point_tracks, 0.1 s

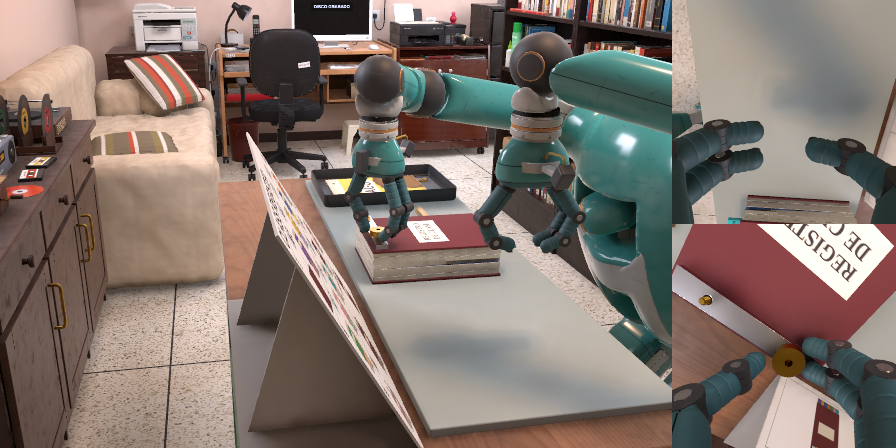R 65 4 1137, 0 94 34, 75 23 -62, 30, tips 0 -24 145, 12 23 146, -12 23 147. L 242 33 907, 1 94 33, -98 7 -17, 30, tips 0 24 129, 12 -23 131, -12 -23 130. Base. Camera 488, 0 -94 -34
0: (376.9, 153.0, 1.096)
1: (363.5, 222.3, 1.153)
2: (387.9, 229.4, 1.122)
3: (0.000, -0.024, 0.145)
4: (0.012, 0.023, 0.146)
5: (-0.012, 0.023, 0.147)
10: (532.2, 157.7, 0.867)
11: (505.9, 250.6, 0.903)
12: (542.7, 247.6, 0.911)
13: (0.000, 0.024, 0.129)
14: (0.012, -0.023, 0.131)
15: (-0.012, -0.023, 0.130)
base: (0.000, 0.000, 0.000)

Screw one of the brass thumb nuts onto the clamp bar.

0: (376.7, 153.1, 1.095)
1: (360.0, 224.7, 1.142)
2: (390.6, 227.2, 1.131)
3: (0.000, -0.023, 0.145)
5: (-0.012, 0.022, 0.147)
10: (532.2, 157.8, 0.867)
11: (505.9, 250.7, 0.903)
12: (542.7, 247.8, 0.911)
15: (-0.012, -0.022, 0.130)
